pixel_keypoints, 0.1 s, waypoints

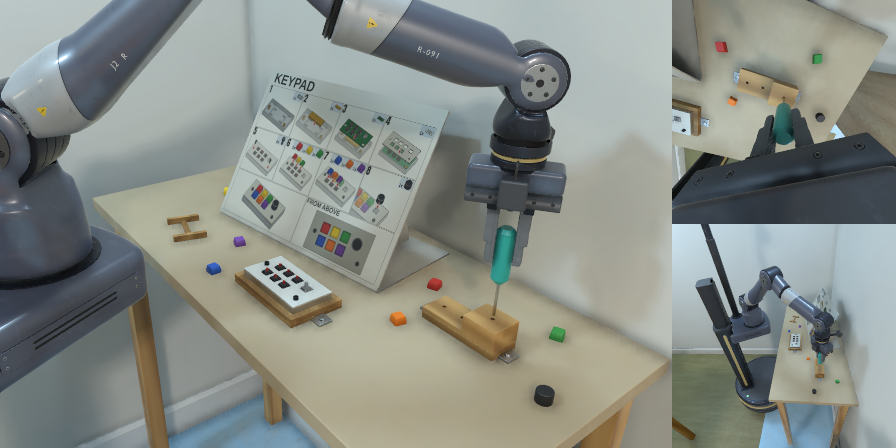R 213 37 775, -2 90 43, 95 15 -26, 24. Camera 1308, 1 -90 -43

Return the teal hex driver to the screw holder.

R678416503656546499672550507
